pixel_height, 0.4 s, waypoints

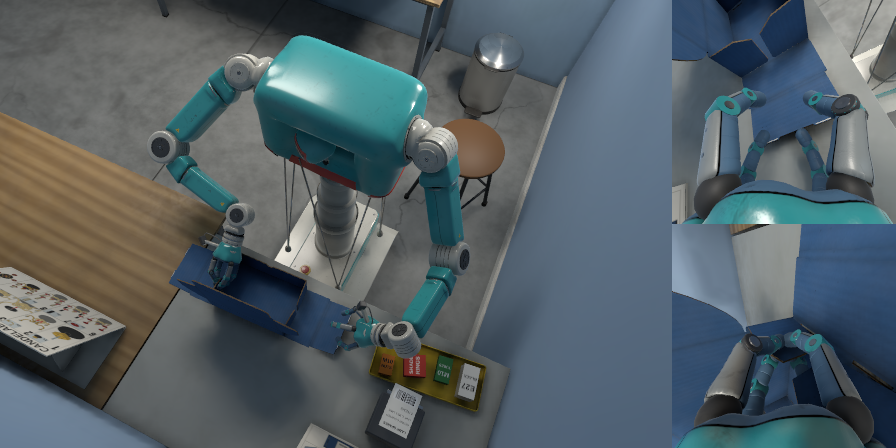R -310 1385 479, -31 51 -80, 79 61 9, 0, tips 0 -6 122, 7 0 122, 0 8 122, -7 0 122. L 49 1372 352, -70 64 31, 21 -23 95, 56, tips 0 36 124, 34 0 124, 0 -34 123, -30 0 122. Base. Camera 1435, 2 90 44, 100 -2 0

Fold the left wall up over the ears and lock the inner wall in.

R218285032498501502499t500529474i463499460m500462460r539500458 L337328032539464482524t500510500i512500500m500487500r482500501 B500500500
